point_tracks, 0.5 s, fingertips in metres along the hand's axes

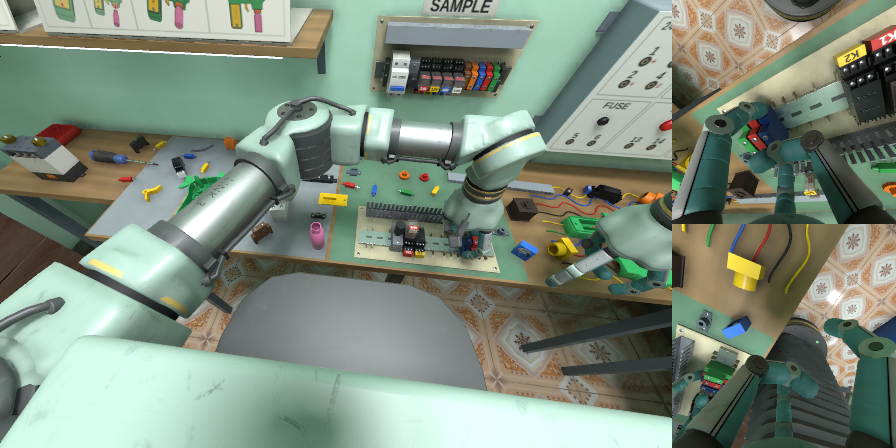R 433 80 420, 0 58 82, -13 81 -57, 78, tips 0 26 105, 50 29 147, -50 29 147. L 264 35 510, 16 60 79, -98 0 20, 45, tips 0 -27 106, 29 -13 149, -29 -13 149. Base. Head 7 55. Camera 470, 0 -58 -82
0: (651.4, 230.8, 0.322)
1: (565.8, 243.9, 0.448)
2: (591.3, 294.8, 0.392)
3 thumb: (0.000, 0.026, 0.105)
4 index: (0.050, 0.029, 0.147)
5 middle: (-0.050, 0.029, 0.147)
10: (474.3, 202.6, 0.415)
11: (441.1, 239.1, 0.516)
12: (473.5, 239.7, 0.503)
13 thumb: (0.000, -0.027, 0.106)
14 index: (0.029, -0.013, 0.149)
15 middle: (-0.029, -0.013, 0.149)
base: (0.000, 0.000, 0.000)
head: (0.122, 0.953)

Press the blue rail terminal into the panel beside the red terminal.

0: (651.3, 230.8, 0.322)
1: (565.9, 244.0, 0.448)
2: (591.3, 294.8, 0.392)
3 thumb: (0.000, 0.026, 0.106)
4 index: (0.050, 0.028, 0.147)
10: (471.4, 207.1, 0.424)
11: (443.0, 242.2, 0.524)
12: (467.3, 242.6, 0.514)
14 index: (0.014, -0.010, 0.146)
15 middle: (-0.015, -0.010, 0.146)
